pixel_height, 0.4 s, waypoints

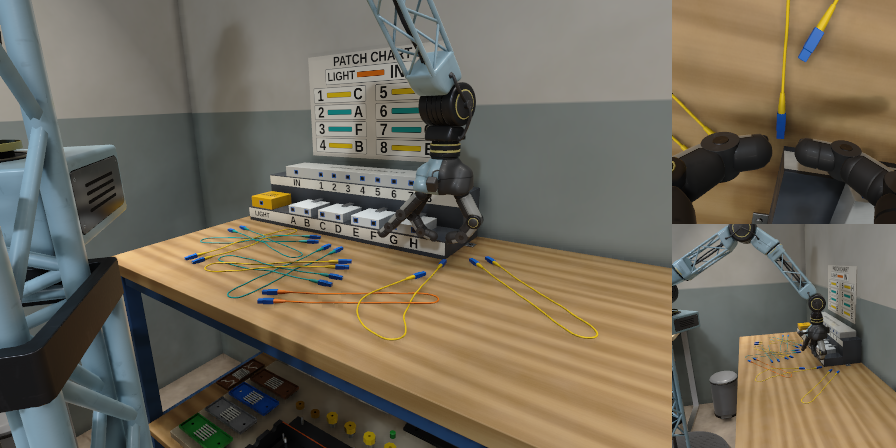R 214 289 841, -1 100 0, -86 0 51, 17, tips 0 -21 158, 30 123 159, 0 18 160, -30 125 157. Base. Camera 347, -1 28 96, 100 4 0

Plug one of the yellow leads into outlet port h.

R437262017503500505500t500501500i500502498m500499500r500500500 B500500500
